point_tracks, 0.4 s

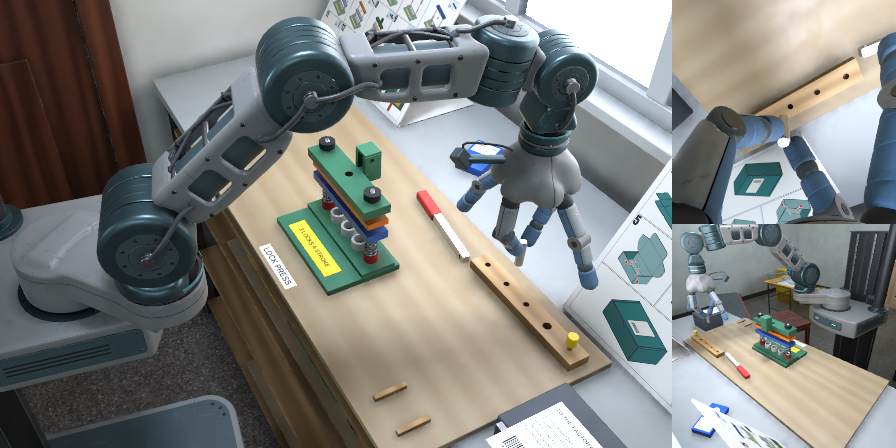R 255 23 974, 2 76 65, 75 -44 49, 7, tips 0 -13 157, 104 0 153, 0 13 157, -105 0 152. Base. Camera 826, -2 -75 -66
0: (536.1, 168.5, 0.896)
1: (515.6, 243.9, 0.968)
2: (527.8, 235.2, 0.981)
3: (0.000, -0.013, 0.157)
4: (0.104, 0.000, 0.153)
5: (0.000, 0.013, 0.157)
6: (-0.105, 0.000, 0.152)
base: (0.000, 0.000, 0.000)

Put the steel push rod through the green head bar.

0: (474.4, 126.1, 0.918)
1: (462.0, 202.8, 0.989)
2: (467.4, 195.0, 1.002)
3: (0.000, -0.003, 0.152)
4: (0.098, 0.000, 0.156)
5: (0.000, -0.002, 0.149)
6: (-0.101, 0.000, 0.154)
